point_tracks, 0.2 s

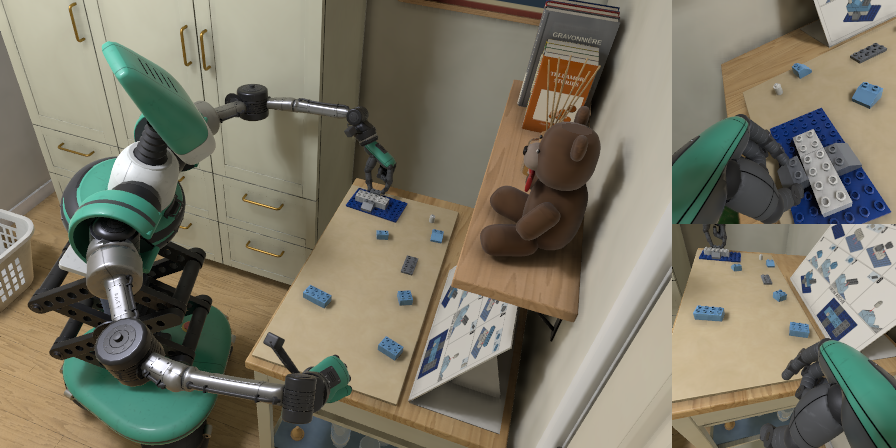R -42 305 1113, -30 43 85, 80 -38 47, 36, tips 15 12 124, 15 82 126, 6 43 74, -10 40 66, -22 39 59. L 123 -106 1697, -16 91 38, -92 -28 28, 13, tips 18 -28 124, 16 -67 125, 7 -45 63, -10 -43 56, -22 -42 51. Base. Camera 1057, 5 -76 -65
0: (331.9, 365.8, 1.010)
1: (301.9, 386.1, 1.100)
2: (325.2, 371.6, 1.126)
3: (0.015, 0.012, 0.124)
4: (0.015, 0.082, 0.126)
5: (0.006, 0.043, 0.074)
6: (-0.010, 0.040, 0.066)
7: (-0.022, 0.039, 0.059)
10: (383.8, 148.8, 1.651)
11: (370.8, 185.9, 1.702)
12: (381.3, 188.9, 1.693)
13: (0.018, -0.028, 0.124)
14: (0.016, -0.067, 0.125)
15: (0.007, -0.045, 0.063)
16: (-0.010, -0.043, 0.056)
17: (-0.022, -0.042, 0.051)
base: (0.000, 0.000, 0.000)

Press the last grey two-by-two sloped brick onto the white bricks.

6: (-0.010, 0.040, 0.065)
7: (-0.021, 0.039, 0.059)
10: (383.8, 150.1, 1.652)
11: (373.0, 187.7, 1.702)
12: (379.3, 189.4, 1.696)
13: (0.021, -0.066, 0.105)
14: (0.022, -0.029, 0.106)
16: (-0.011, -0.042, 0.056)
